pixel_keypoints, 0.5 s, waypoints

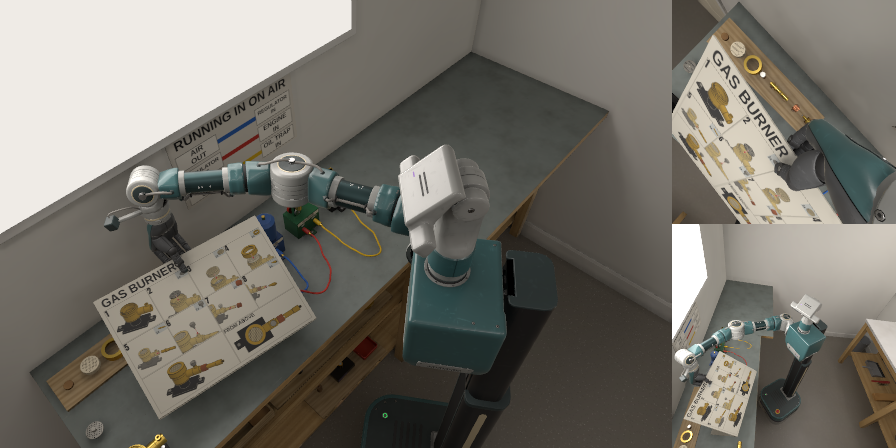R -368 107 1210, 59 79 15, -55 25 80, 0, tips 15 41 123, 21 54 125, 2 49 125, -13 47 121, -26 48 109. Base. Camera 1227, -3 -64 -77

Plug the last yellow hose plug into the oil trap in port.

R325499506359556503355559508t500537479i498475486m504489493r500499500l499500500 B500500500
